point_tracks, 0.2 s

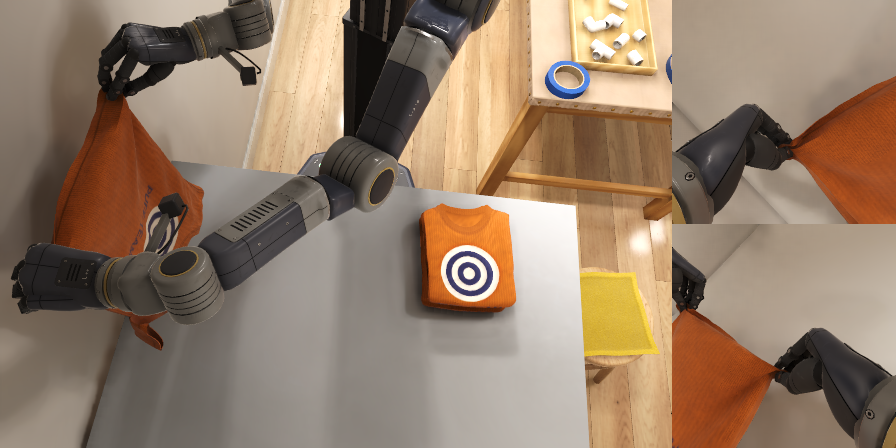R -341 -205 767, -75 59 29, -43 -11 -90, 0, tips 13 37 125, 21 51 126, 2 52 126, -12 48 122, -28 49 109. L -383 69 655, -63 24 74, 77 32 56, 0, tips 13 -38 124, 21 -49 125, 5 -49 125, -13 -47 121, -28 -49 109. Base. Camera 1890, -1 -39 -92
0: (165.3, 35.8, 0.733)
1: (119.9, 92.6, 0.776)
2: (109.2, 88.0, 0.758)
3: (0.013, 0.037, 0.125)
4: (0.021, 0.051, 0.126)
5: (0.002, 0.052, 0.126)
6: (-0.012, 0.048, 0.122)
7: (-0.028, 0.049, 0.109)
10: (66.4, 258.2, 0.566)
11: (53.3, 276.9, 0.660)
12: (36.8, 273.0, 0.649)
13: (0.013, -0.038, 0.124)
14: (0.021, -0.049, 0.125)
15: (0.005, -0.049, 0.125)
16: (-0.013, -0.047, 0.121)
17: (-0.028, -0.049, 0.109)
base: (0.000, 0.000, 0.000)

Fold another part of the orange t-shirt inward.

0: (169.3, 42.7, 0.746)
1: (125.8, 98.9, 0.791)
2: (115.1, 94.7, 0.773)
3: (0.021, 0.083, 0.097)
4: (0.017, 0.024, 0.112)
5: (0.005, 0.037, 0.118)
6: (-0.013, 0.046, 0.122)
10: (75.0, 262.7, 0.581)
11: (61.7, 281.0, 0.675)
12: (45.6, 277.3, 0.664)
13: (0.021, -0.082, 0.097)
14: (0.018, -0.024, 0.111)
15: (0.005, -0.036, 0.118)
